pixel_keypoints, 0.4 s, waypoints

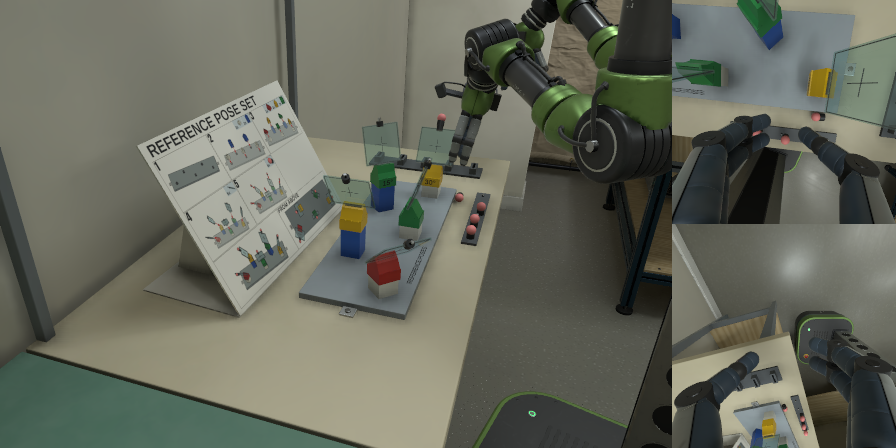R 466 -353 1451, -2 93 38, 87 19 -45, 54, tips 0 -36 145, 12 35 146, -12 35 146. L 253 -143 1155, -19 88 44, 33 -37 87, 30, tips 0 24 145, 12 -23 147, -12 -23 147. Base. Camera 550, 0 -88 -47

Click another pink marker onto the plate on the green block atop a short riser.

R687219500664291501697294499t500500500i500501500m500501500 L653363514650438516642453517t500499500i500500500m500500500 B500500500
